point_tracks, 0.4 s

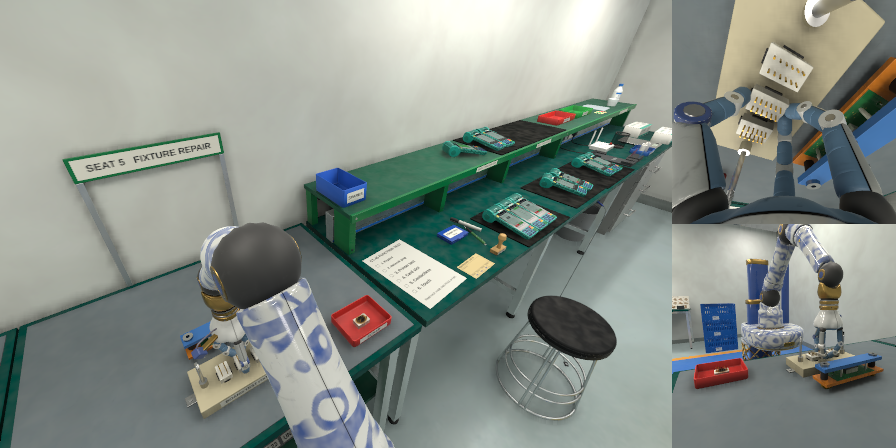R -241 317 758, 0 84 55, -56 -46 70, 28, tips 0 -48 146, 8 5 145, -6 5 145. Base. Camera 723, 0 -84 -54
0: (228.3, 319.1, 0.692)
1: (240.7, 358.8, 0.741)
2: (234.2, 344.4, 0.774)
3: (0.000, -0.048, 0.146)
4: (0.008, 0.005, 0.145)
5: (-0.006, 0.005, 0.145)
base: (0.000, 0.000, 0.000)

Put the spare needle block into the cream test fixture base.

0: (228.3, 319.1, 0.692)
1: (240.7, 358.9, 0.741)
2: (234.2, 344.4, 0.774)
3: (0.000, -0.052, 0.146)
4: (0.011, 0.006, 0.145)
5: (-0.008, 0.004, 0.144)
